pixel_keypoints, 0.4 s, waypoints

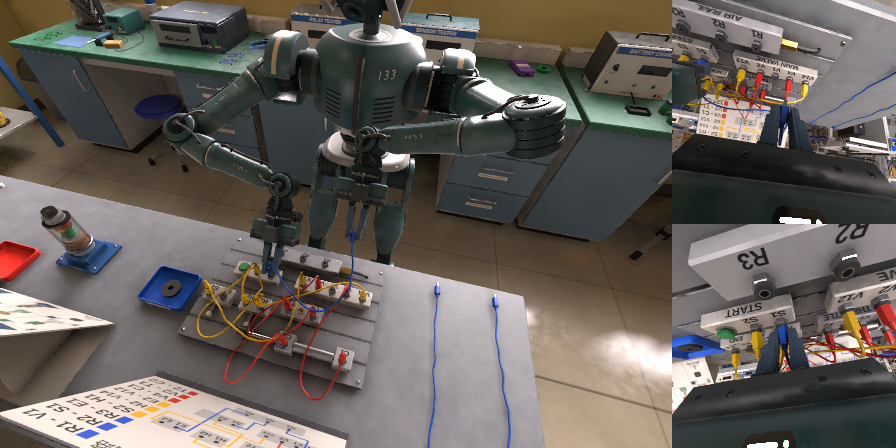R -162 112 766, -19 97 12, 96 21 -17, 13. L 40 21 717, -19 97 14, 96 21 -17, 13. Base. Camera 710, 1 -67 -74

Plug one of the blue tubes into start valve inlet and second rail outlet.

R441495498424562500443569497 L527435499521514501512511498 B500500500
